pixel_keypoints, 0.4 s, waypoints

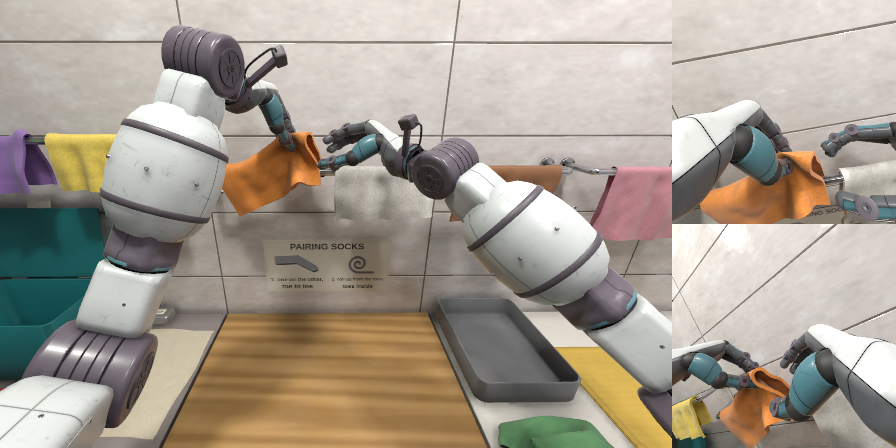R -13 -154 646, -91 16 37, 15 -72 67, 57, tips 21 19 153, 30 97 155, 6 97 155. L -104 -184 659, 37 61 71, 17 70 -69, 2, tips 21 -44 153, 30 -66 154, 6 -66 154. Base. Head 0 22. Camera 1449, 0 -93 -37

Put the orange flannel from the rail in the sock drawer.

R525378529470416525478384529t500500500i500500500m500500500 L422298500452376503452371496t501492498i500504498m500501499 B500500500
